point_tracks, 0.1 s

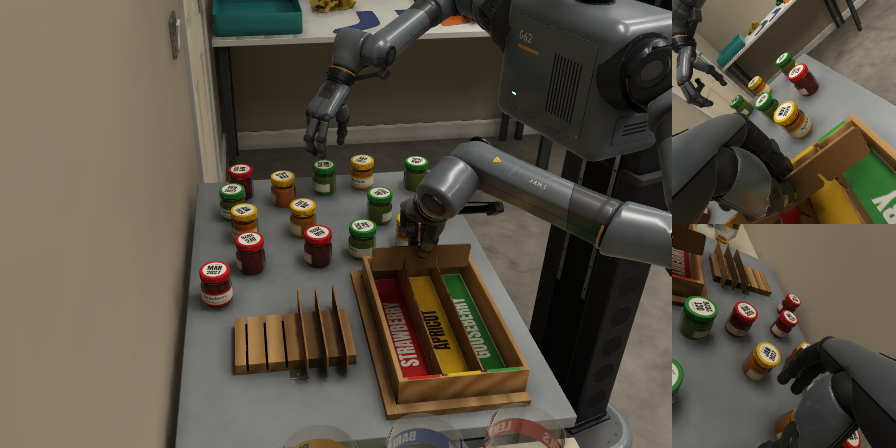R -14 -175 1480, 0 85 53, -60 42 -68, 63, tips 16 7 123, 27 86 124, 6 87 124, -13 40 67. L 155 46 1201, -6 82 57, 16 57 -81, 0, tips 17 -41 123, 24 -54 125, 6 -54 124, -13 -42 57. Camera 793, 0 -85 -53
0: (328.6, 92.6, 1.416)
1: (339.9, 137.9, 1.508)
2: (317.1, 150.5, 1.452)
3: (0.016, 0.007, 0.123)
4: (0.027, 0.086, 0.124)
5: (0.006, 0.087, 0.124)
6: (-0.013, 0.040, 0.067)
10: (430.5, 192.0, 1.133)
11: (422.5, 251.7, 1.193)
12: (419.7, 245.0, 1.210)
13: (0.017, -0.041, 0.123)
14: (0.024, -0.054, 0.125)
15: (0.006, -0.054, 0.124)
16: (-0.013, -0.042, 0.057)

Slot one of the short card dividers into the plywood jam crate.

0: (328.5, 92.6, 1.417)
1: (339.9, 137.9, 1.508)
2: (317.0, 150.6, 1.452)
3: (0.017, 0.007, 0.123)
4: (0.028, 0.087, 0.124)
10: (432.7, 191.4, 1.135)
11: (424.6, 250.9, 1.195)
12: (421.9, 244.2, 1.212)
13: (0.021, -0.065, 0.112)
14: (0.023, -0.041, 0.119)
15: (0.006, -0.043, 0.118)
